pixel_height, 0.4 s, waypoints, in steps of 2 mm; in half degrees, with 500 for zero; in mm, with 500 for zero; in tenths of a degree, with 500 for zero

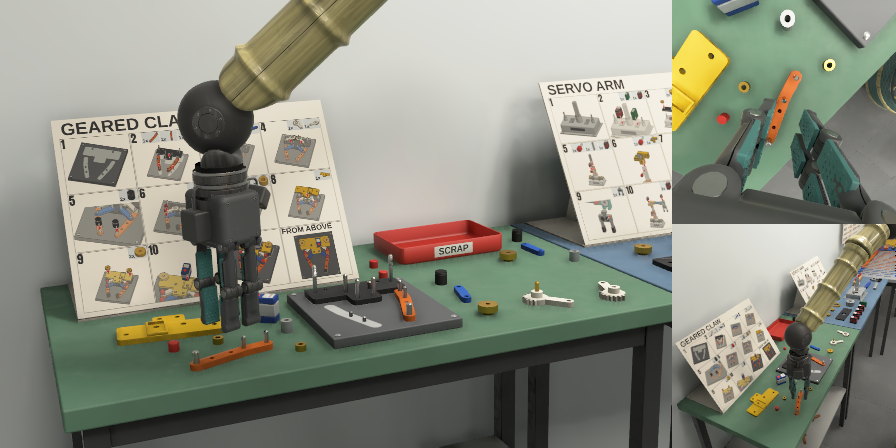R -142 362 1058, 0 100 0, 66 0 -75, 30. Base. Camera 1188, -1 24 97, 100 4 0

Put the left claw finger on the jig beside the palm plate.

R224319406500505500500
